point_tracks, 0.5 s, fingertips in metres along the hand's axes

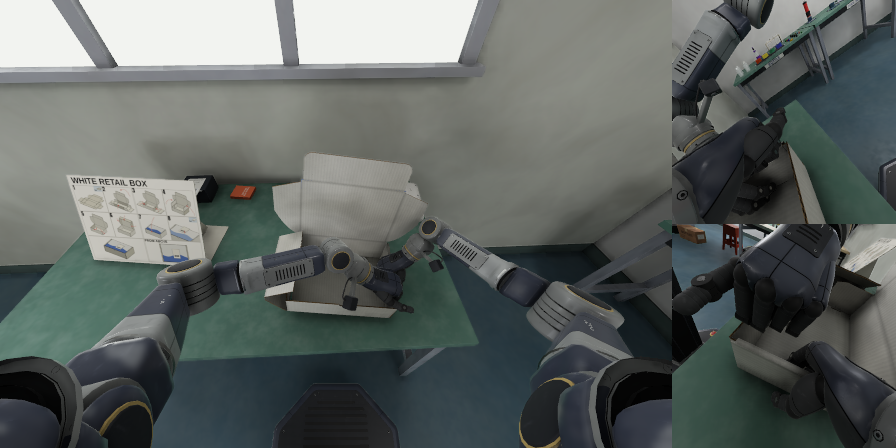R 166 208 712, 2 87 50, -100 2 2, 20, tips 15 29 125, 21 64 126, 4 65 126, -12 64 122, -28 66 109. L 142 224 622, 15 75 65, -99 9 13, 0, tips 53 -100 77, 23 -46 56, 5 -44 53, -12 -42 46, -29 -43 48. Base. Head 0 48. Camera 1453, 0 -67 -74
0: (391.2, 258.8, 0.652)
1: (393.7, 288.4, 0.711)
2: (381.0, 288.5, 0.712)
3 thumb: (0.015, 0.029, 0.125)
4 index: (0.021, 0.064, 0.126)
5 middle: (0.004, 0.065, 0.126)
6 ring: (-0.012, 0.064, 0.122)
7 little: (-0.028, 0.066, 0.109)
10: (386.1, 278.5, 0.544)
11: (382.6, 304.0, 0.623)
12: (389.9, 303.7, 0.620)
13 thumb: (0.053, -0.100, 0.077)
14 index: (0.023, -0.046, 0.056)
15 middle: (0.005, -0.044, 0.053)
16 ring: (-0.012, -0.042, 0.046)
17 little: (-0.029, -0.043, 0.048)
base: (0.000, 0.000, 0.000)
head: (0.001, 0.839)

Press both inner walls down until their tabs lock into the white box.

0: (390.5, 261.0, 0.670)
1: (394.1, 292.2, 0.719)
2: (381.7, 292.4, 0.720)
5 middle: (0.004, 0.064, 0.125)
7 little: (-0.028, 0.067, 0.109)
10: (400.0, 279.4, 0.543)
11: (386.5, 303.2, 0.625)
12: (393.7, 303.4, 0.626)
14 index: (0.024, -0.048, 0.056)
15 middle: (0.005, -0.046, 0.052)
16 ring: (-0.012, -0.043, 0.045)
